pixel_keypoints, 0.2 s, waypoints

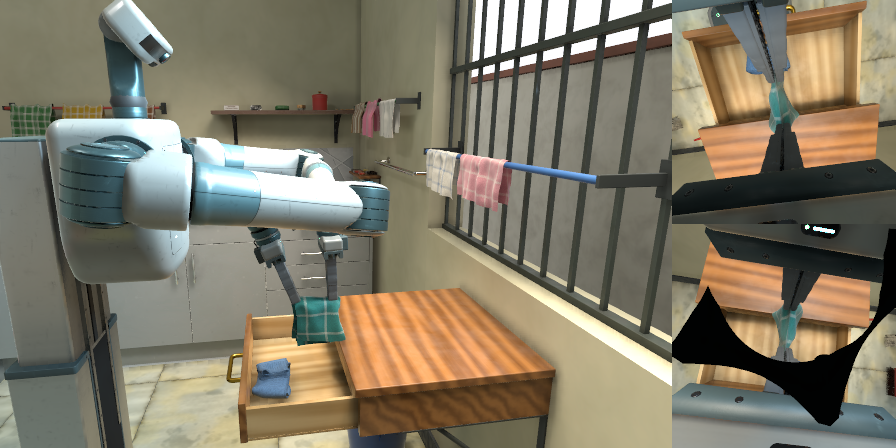R -107 189 1110, 35 90 26, 15 22 -96, 3. L -9 185 1125, 5 97 24, -16 -23 96, 2. Base. Camera 1372, -1 -97 -23

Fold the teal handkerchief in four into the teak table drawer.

R438575512455630515455637509 L490565512492628508493631515 B500500500
